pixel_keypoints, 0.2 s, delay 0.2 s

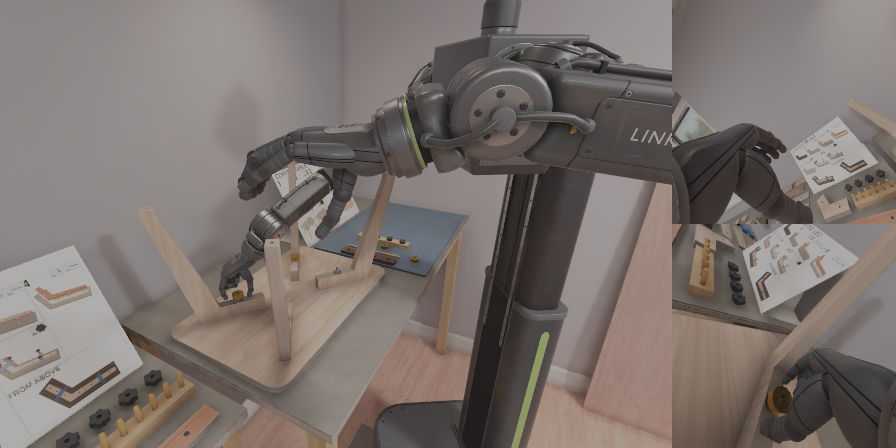R -256 183 933, 1 92 39, -97 10 -20, 31, tips 13 10 105, 12 69 105, 5 37 61, -8 34 54, -18 33 49. L -46 -17 364, -50 74 45, 83 55 1, 67, tips 12 1 105, 17 -79 106, 3 -79 105, -11 -79 102, -23 -80 90. Base. Camera 605, -1 -92 -39

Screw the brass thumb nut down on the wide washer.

R397542502411601501394605503t500500500i500500500m501499502r500500502l500500501 L515315500491510500416436500t500500500i500500500r500500500l500500500 B500500500
